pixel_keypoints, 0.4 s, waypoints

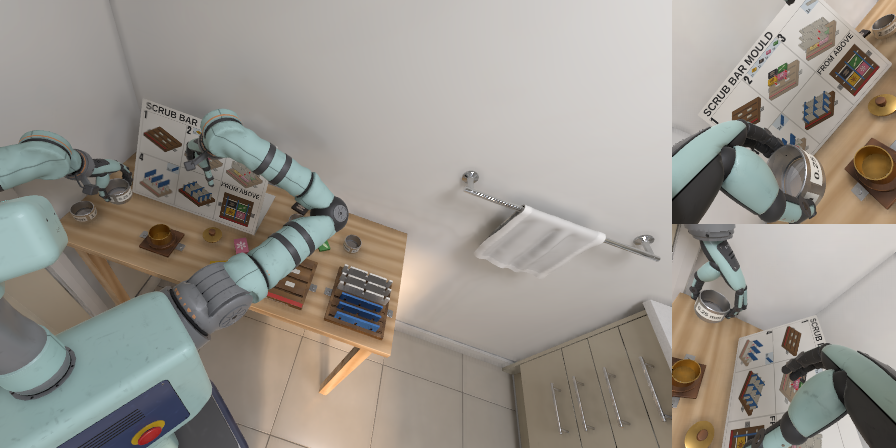R -329 -130 779, -24 60 77, -65 -68 34, 78, tips 13 -6 104, 18 83 105, 3 85 105. L -547 -86 800, -23 60 76, -32 69 -64, 51, tips 13 -8 105, 17 -72 105, 3 -72 105. Base. Camera 893, 23 -60 -77

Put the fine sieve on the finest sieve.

R404386575414454573395426560t500509501i500495501m500496500 L299433579304491579315469564t501482498i499511499m500505499 B500500500
